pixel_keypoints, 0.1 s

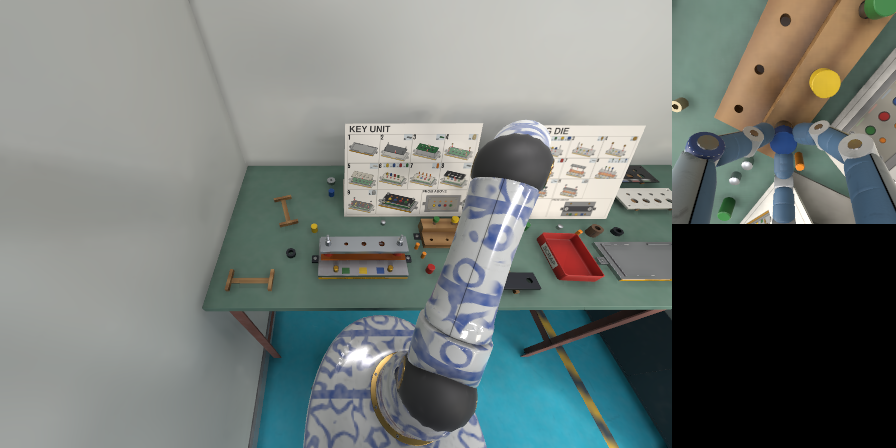R 439 -21 801, -1 62 78, -3 -78 62, 19, tips 0 -18 146, 15 9 147, -14 8 146. Base. Camera 687, 0 -61 -79

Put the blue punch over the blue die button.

R656448499639493505636485494t500511496i486491492m513493493 B500500500
